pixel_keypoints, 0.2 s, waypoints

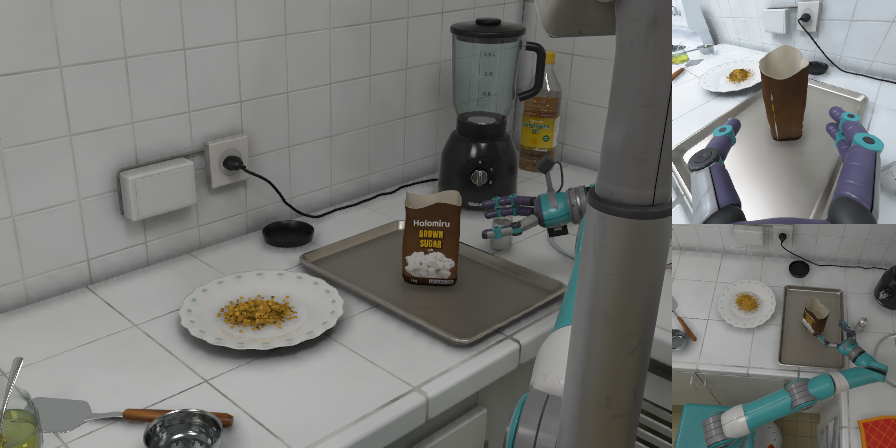R 251 -5 1277, -94 18 28, 19 -38 90, 90, tips 0 -53 122, 10 52 123, -10 51 123. Camera 608, -1 -92 -39

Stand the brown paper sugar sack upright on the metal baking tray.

R736462494661503492661464496t500500500i500500500m500501500
